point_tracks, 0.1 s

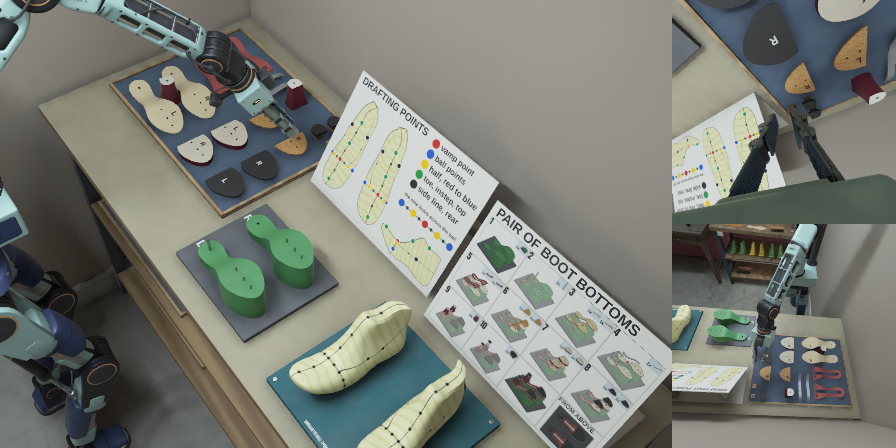R -112 -229 1724, 48 41 77, -35 -72 60, 24. Base. Camera 1323, 1 -64 -77
0: (257.5, 95.4, 1.631)
1: (289.6, 129.9, 1.711)
2: (283.6, 117.7, 1.737)
base: (0.000, 0.000, 0.000)

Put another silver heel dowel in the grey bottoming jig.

0: (276.2, 87.0, 1.660)
1: (307.9, 121.9, 1.735)
2: (303.3, 109.6, 1.762)
